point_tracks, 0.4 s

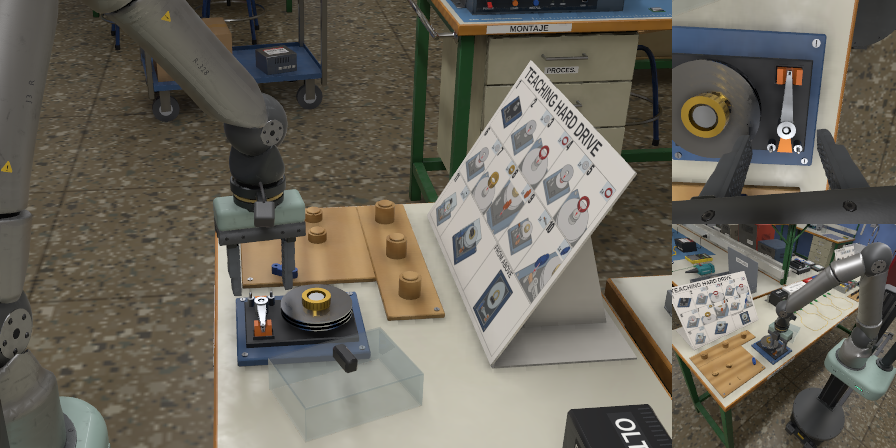R -98 76 1263, 0 89 46, -97 11 -22, 57. Camera 712, 0 -89 -46
0: (257.7, 199.3, 1.208)
1: (289.6, 277.1, 1.272)
2: (232.2, 284.4, 1.255)

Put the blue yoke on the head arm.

0: (265.1, 182.0, 1.237)
1: (285.0, 250.9, 1.321)
2: (250.3, 274.4, 1.264)
